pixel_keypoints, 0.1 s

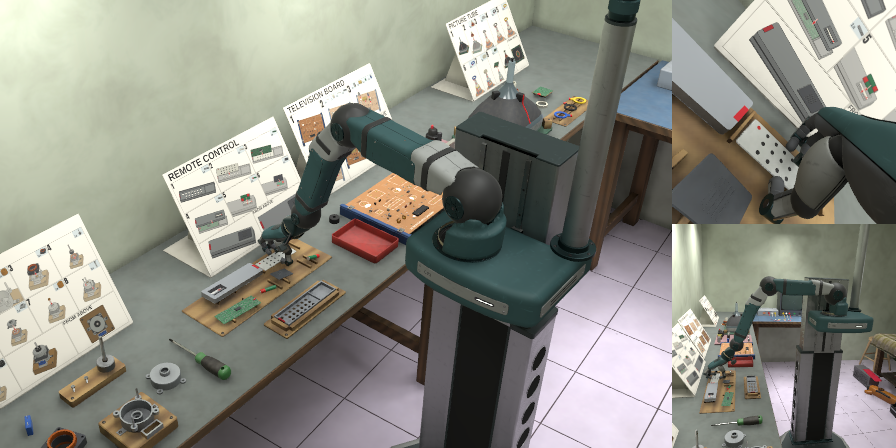R -162 98 2267, 3 78 62, -73 -40 55, 24, tips 16 20 106, 17 74 107, 6 43 74. Base. Camera 1369, 1 -82 -57

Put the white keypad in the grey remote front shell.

R437501500445556501436548499t500502499i500497499m500500499 B500500500
